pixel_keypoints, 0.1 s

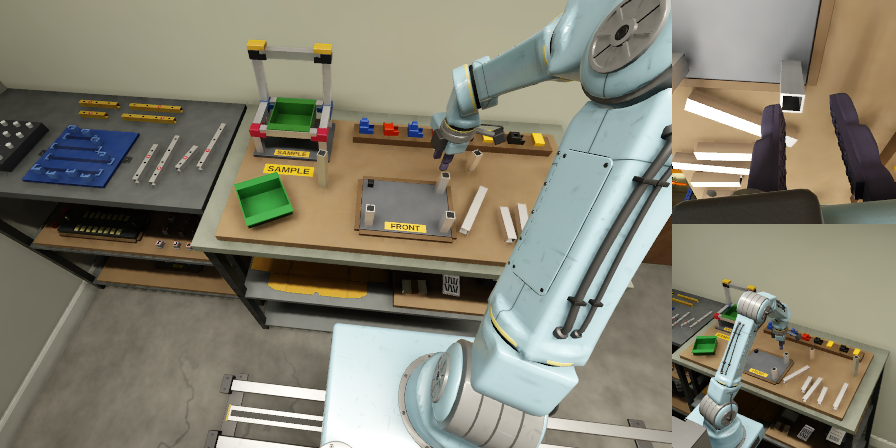R 249 -140 711, 0 55 84, -18 -82 54, 28. Base. Camera 658, 0 -55 -84

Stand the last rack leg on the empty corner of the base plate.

R642331526627406523618385522 B500500500
